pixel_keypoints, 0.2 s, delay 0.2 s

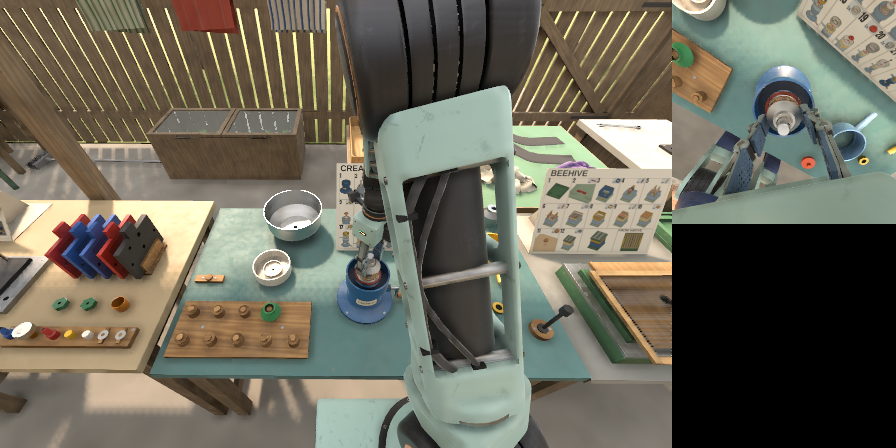R 87 97 716, 0 69 73, 65 -55 52, 56. Base. Camera 766, 0 -69 -73

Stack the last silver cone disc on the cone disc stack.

R537509501522571496542539506
